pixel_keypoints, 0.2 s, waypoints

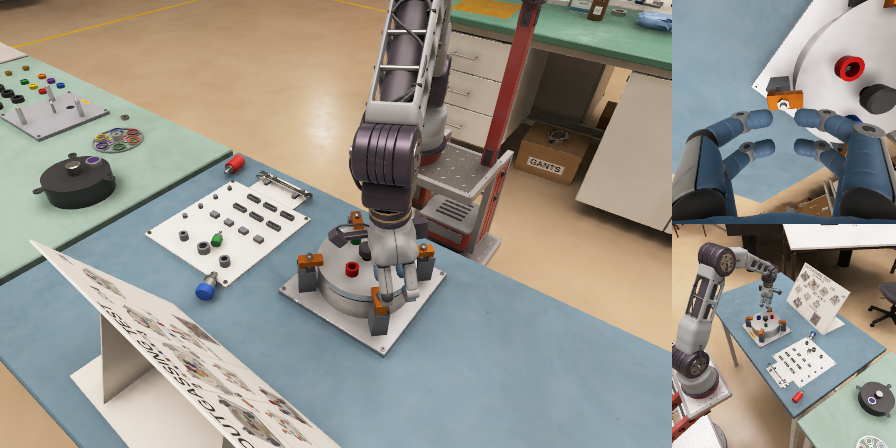R 93 102 744, 11 76 65, -9 -64 76, 21, tips 18 -18 131, 18 18 130, -18 18 130, -18 -18 130. Base. Camera 665, 2 -77 -64

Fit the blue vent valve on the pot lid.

R554511500559605503554580498t500500500i500501501m500500500r500500500 B500501500
